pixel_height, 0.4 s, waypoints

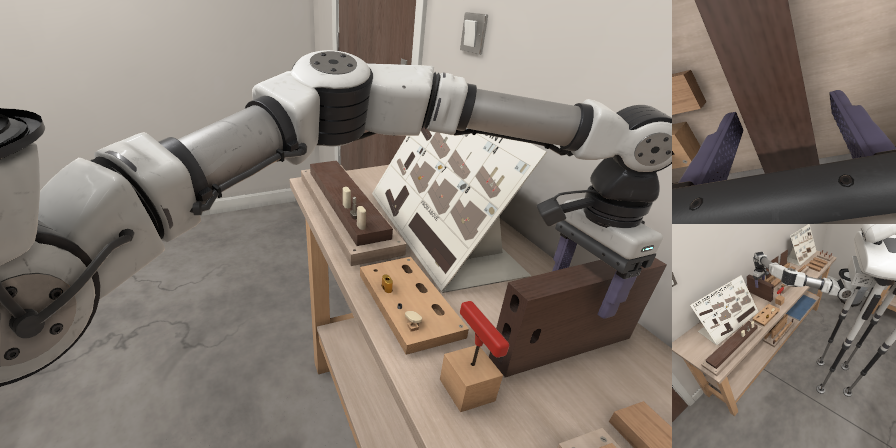R 349 386 450, 0 100 0, -30 0 95, 76. Base. Camera 507, -1 52 86, 100 2 0

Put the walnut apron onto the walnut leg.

R575306087500500500500
